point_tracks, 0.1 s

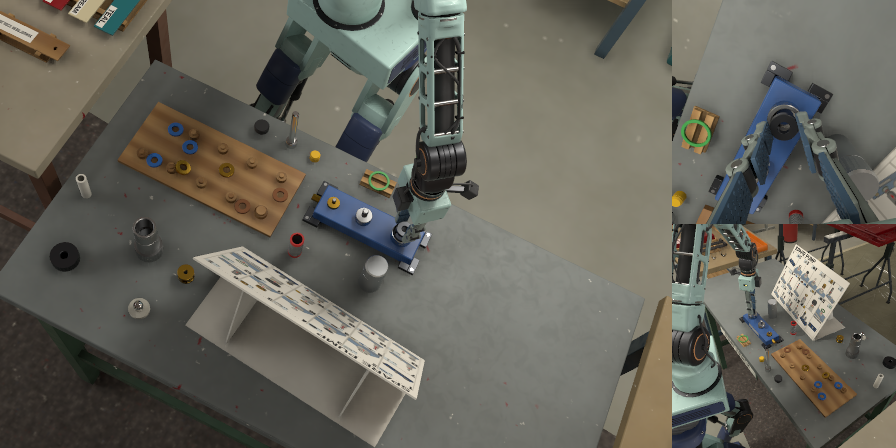R 137 3 1564, -12 39 91, 29 89 -34, 31. Base. Camera 1495, 12 -40 -91
0: (418.9, 198.9, 1.455)
1: (401.5, 213.1, 1.573)
2: (409.9, 236.4, 1.556)
base: (0.000, 0.000, 0.000)

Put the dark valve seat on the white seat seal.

0: (418.2, 199.8, 1.457)
1: (401.5, 216.0, 1.574)
2: (408.4, 235.2, 1.560)
